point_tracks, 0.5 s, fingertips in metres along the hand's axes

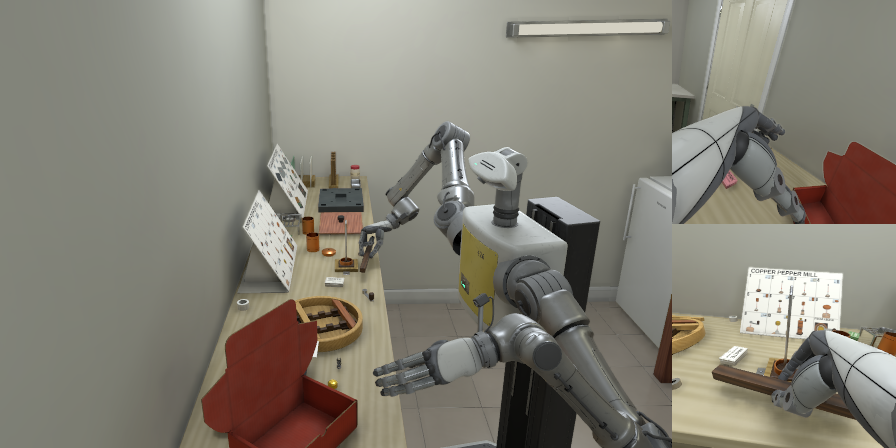R 118 112 2127, -25 95 -16, -96 -23 12, 7, tips 16 34 134, 17 65 136, 7 48 68, -11 46 61. L 115 269 1048, -77 35 53, 55 -4 83, 104, tips 9 10 133, 25 -112 135, 6 -113 135, -11 -113 131. Base. Camera 948, -2 -93 -37
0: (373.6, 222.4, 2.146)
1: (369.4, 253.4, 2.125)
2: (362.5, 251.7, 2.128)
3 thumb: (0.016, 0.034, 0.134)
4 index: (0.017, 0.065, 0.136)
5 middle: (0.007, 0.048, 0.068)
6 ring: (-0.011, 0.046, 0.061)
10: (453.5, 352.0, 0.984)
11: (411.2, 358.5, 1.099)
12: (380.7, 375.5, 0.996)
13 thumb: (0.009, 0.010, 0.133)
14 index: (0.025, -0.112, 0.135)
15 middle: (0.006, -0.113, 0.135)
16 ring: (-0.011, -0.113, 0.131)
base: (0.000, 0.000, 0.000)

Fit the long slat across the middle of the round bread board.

0: (374.8, 212.4, 2.082)
1: (366.7, 243.7, 2.085)
2: (361.7, 242.0, 2.083)
3 thumb: (0.017, 0.048, 0.130)
4 index: (0.019, 0.052, 0.131)
5 middle: (0.007, 0.049, 0.068)
6 ring: (-0.011, 0.045, 0.061)
10: (454.0, 352.6, 0.983)
11: (411.6, 358.9, 1.098)
12: (381.1, 375.9, 0.995)
